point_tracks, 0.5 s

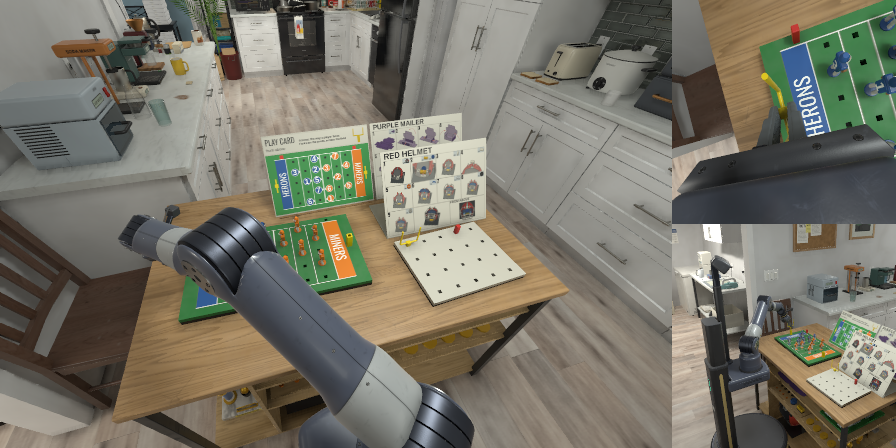R -430 86 790, -13 29 95, 97 -16 18, 13. Base. Head -14 44. Camera 726, 0 -72 -69
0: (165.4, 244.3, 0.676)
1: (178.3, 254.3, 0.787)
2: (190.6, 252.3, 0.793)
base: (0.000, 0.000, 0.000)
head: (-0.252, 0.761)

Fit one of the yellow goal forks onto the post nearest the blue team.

0: (168.2, 246.9, 0.687)
1: (182.9, 256.0, 0.800)
2: (190.2, 254.8, 0.803)
